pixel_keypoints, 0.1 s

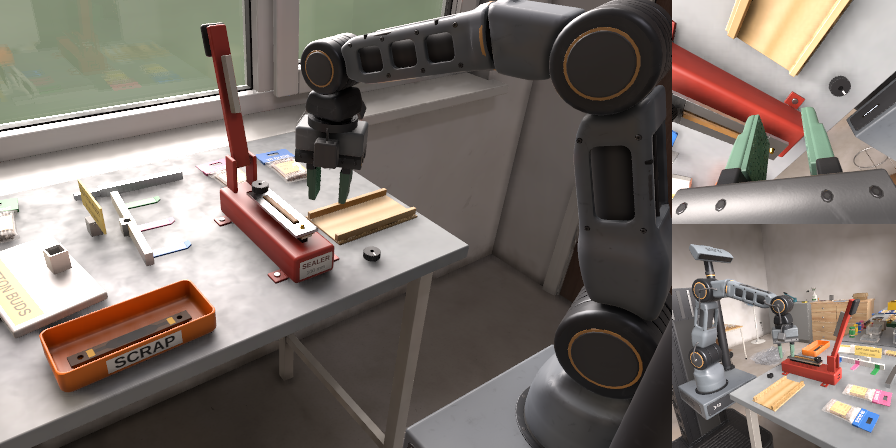R -10 -52 842, -5 85 52, 98 14 -13, 34. Camera 504, 5 -85 -53

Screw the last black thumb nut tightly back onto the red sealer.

R514348497492462487527459507
